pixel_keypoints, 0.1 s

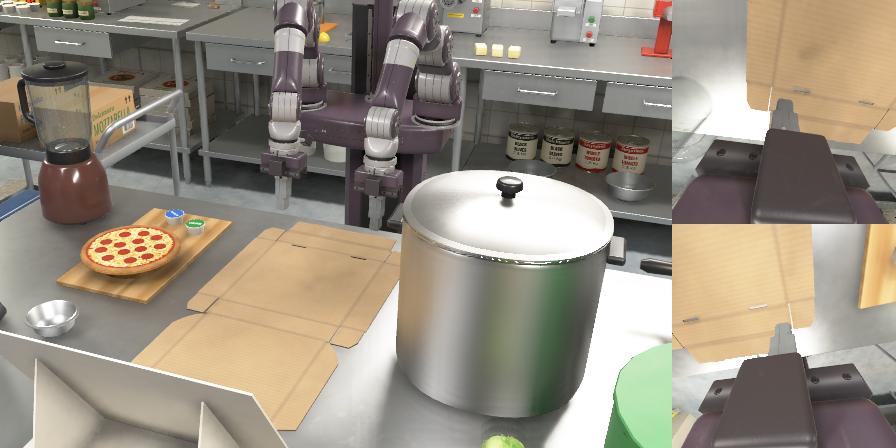R -122 -48 1713, -5 92 38, -93 -18 32, 0. L 87 -1 1624, -4 93 37, -93 -17 32, 0. Base. Camera 1681, 1 -89 -45

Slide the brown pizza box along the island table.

R448407490451483488441481489 L541431501533508499542510499 B500500500
